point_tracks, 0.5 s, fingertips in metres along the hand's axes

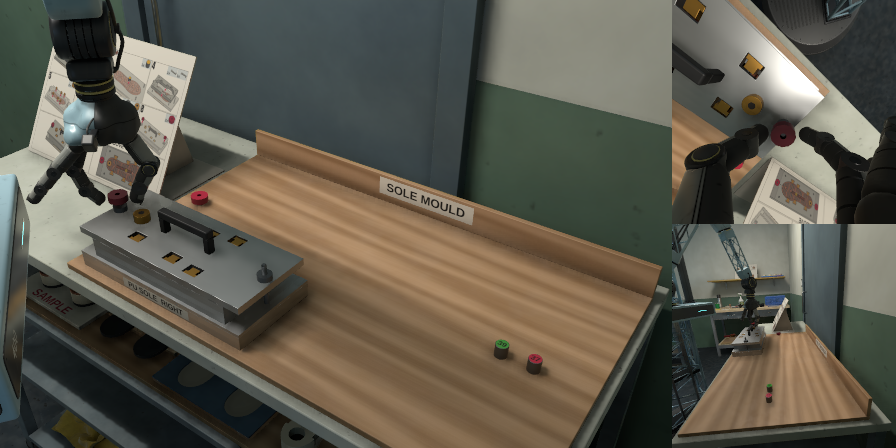R -371 -54 1188, 0 84 55, -100 2 -3, 41, tips 0 -33 175, 30 125 157, 0 31 178, -30 123 158. Base. Camera 729, 0 -84 -55
0: (102.3, 126.5, 1.123)
1: (133.6, 190.8, 1.189)
2: (97.4, 191.6, 1.188)
3 thumb: (0.000, -0.033, 0.175)
4 index: (0.030, 0.125, 0.157)
5 middle: (0.000, 0.031, 0.178)
6 ring: (-0.030, 0.123, 0.158)
base: (0.000, 0.000, 0.000)

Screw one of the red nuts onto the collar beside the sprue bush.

0: (103.2, 126.8, 1.122)
1: (127.4, 183.5, 1.211)
2: (104.1, 200.1, 1.165)
5 middle: (0.000, 0.030, 0.178)
6 ring: (-0.030, 0.125, 0.156)
